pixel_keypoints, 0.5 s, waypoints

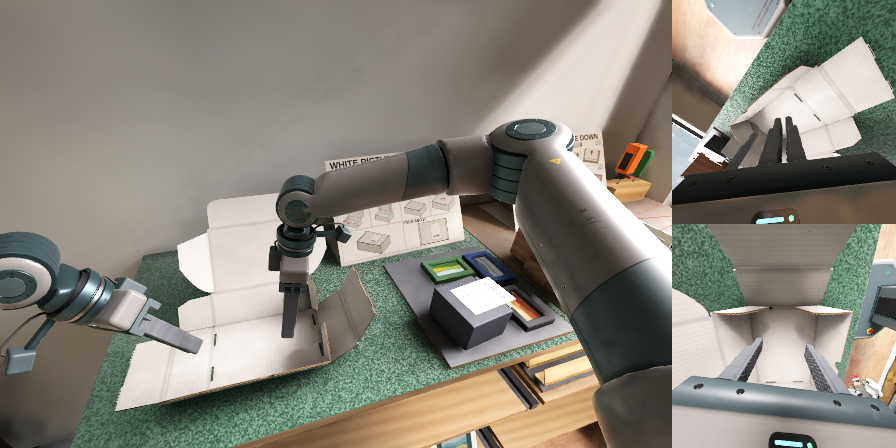R -97 185 627, -15 86 49, 10 51 -86, 78. L -249 205 523, 45 59 67, -86 9 50, 7. Base. Camera 573, 0 -85 -53

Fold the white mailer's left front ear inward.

R456607560447641552453700557 L223766349301788371311781391 B500500500
